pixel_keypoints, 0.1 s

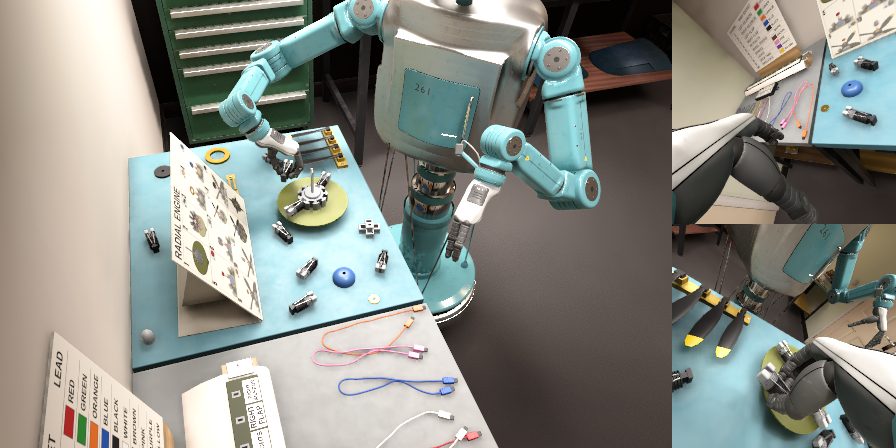R -134 -141 1358, -2 69 72, 99 10 -6, 18, tips 16 30 124, 21 63 125, 4 62 126. L 276 28 1125, -2 69 72, 48 -63 61, 96, tips 15 12 123, 21 -106 124, 4 -106 125. Base. Camera 962, 2 -69 -72

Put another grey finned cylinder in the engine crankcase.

R461363491458420490467418494t502524491i499485495m500490496 L634459500631493500613543500 B500500500
